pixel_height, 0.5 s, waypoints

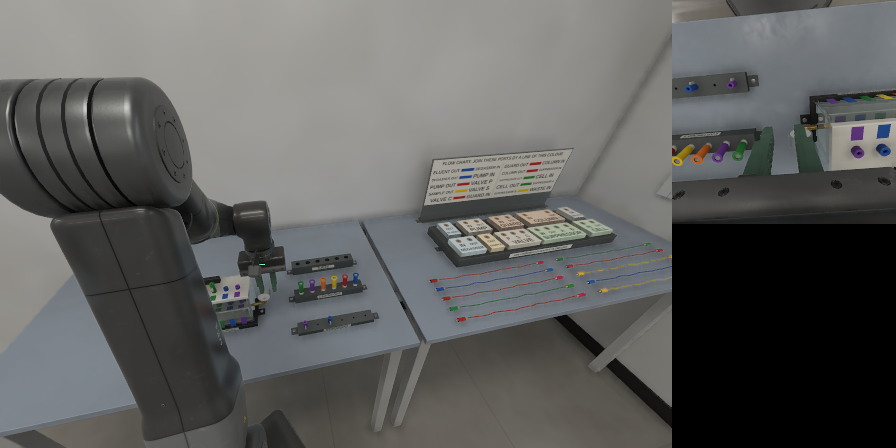R -186 533 478, -1 100 0, -98 -1 -21, 22. Base. Camera 691, 0 56 83, 100 0 0

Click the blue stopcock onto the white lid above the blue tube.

R327308072500500499500
